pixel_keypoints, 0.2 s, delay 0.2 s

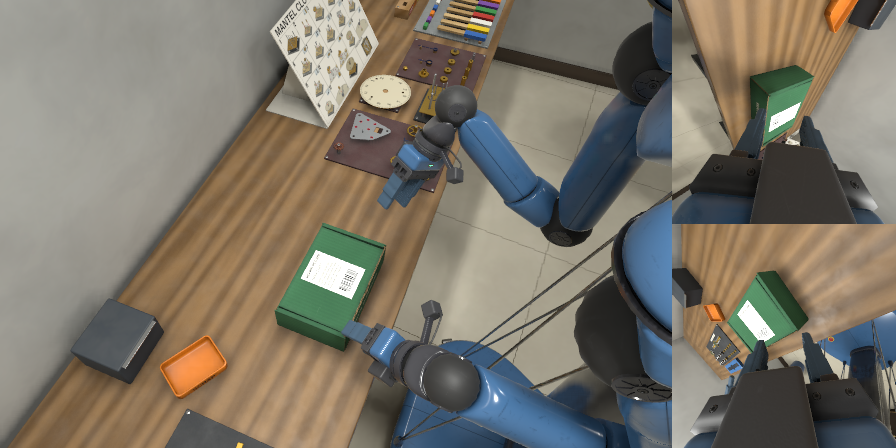R 119 -49 1038, -44 74 51, 68 -9 72, 50. L 44 200 889, -51 -8 85, -64 -63 -44, 50. Base. Camera 1806, 1 -59 -81

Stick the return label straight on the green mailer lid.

done
